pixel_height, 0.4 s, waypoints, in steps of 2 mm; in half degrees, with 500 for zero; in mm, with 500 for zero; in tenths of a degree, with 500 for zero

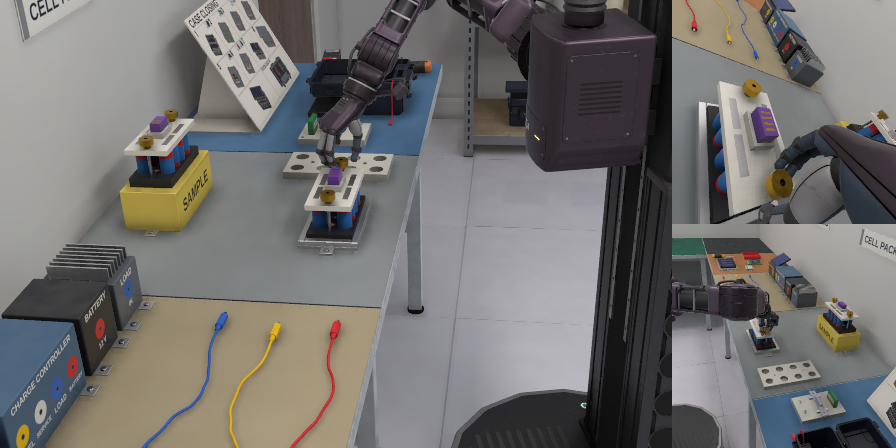R -24 681 1563, 1 100 1, -84 1 -54, 34, tips 13 16 104, 20 62 105, 6 63 105, -9 34 55, -18 33 50. Base. Camera 1562, -3 46 89, 100 5 0

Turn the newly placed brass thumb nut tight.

R341158441500428501501t499499500i500500501m500500499r500500500l500500501 B500500500
